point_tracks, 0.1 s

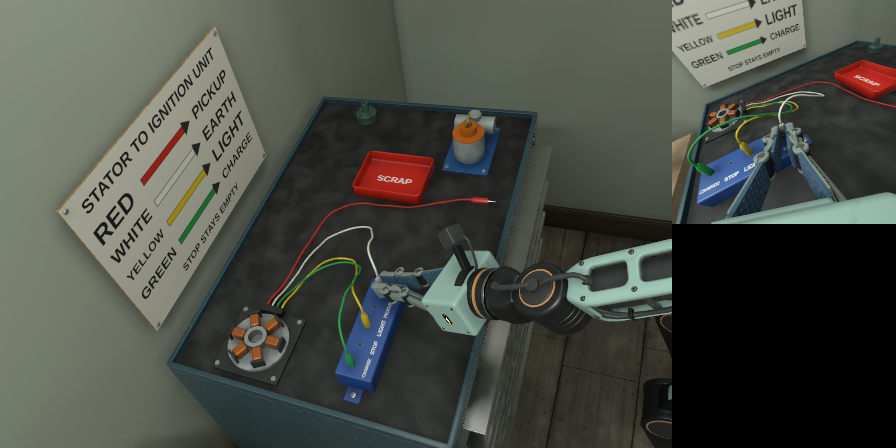R 79 91 880, -58 3 81, 58 -68 44, 9. Camera 1742, -20 -65 -74
0: (446.5, 288.8, 0.782)
1: (382.4, 291.0, 0.873)
2: (392.9, 276.9, 0.886)

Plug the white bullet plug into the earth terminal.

0: (446.7, 288.5, 0.782)
1: (380.4, 293.6, 0.870)
2: (395.0, 274.0, 0.888)
